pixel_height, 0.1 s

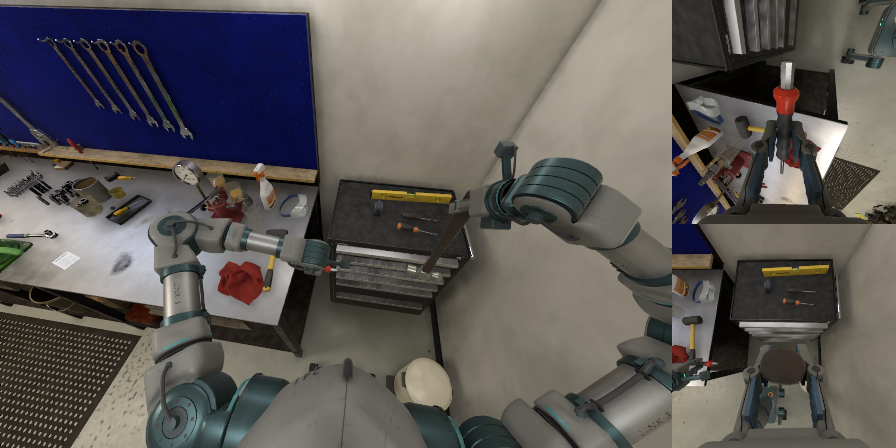R 289 367 346, 5 79 61, 100 1 -9, 31. L -76 693 378, -11 93 35, -13 33 -93, 18. Base. Head 9 50. Camera 942, 0 77 64, 100 0 0

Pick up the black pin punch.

R465208577500500500491 L313266250500500500483 B554497500 E500500
